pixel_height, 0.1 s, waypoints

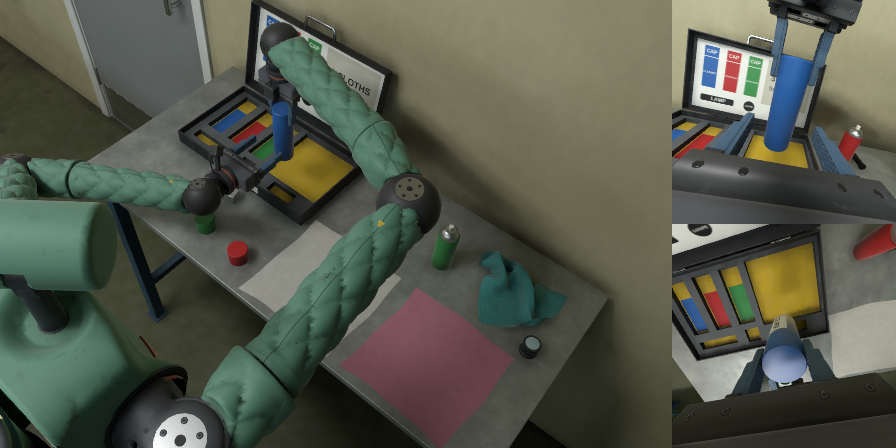R -93 1058 1149, -1 100 0, 76 0 -65, 49. L -138 1125 1098, 64 0 77, 77 0 -64, 80. Base. Camera 1317, 3 79 61, 100 -3 0

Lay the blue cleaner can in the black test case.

R282113259500499499493 L265147193499501501500 B500500500
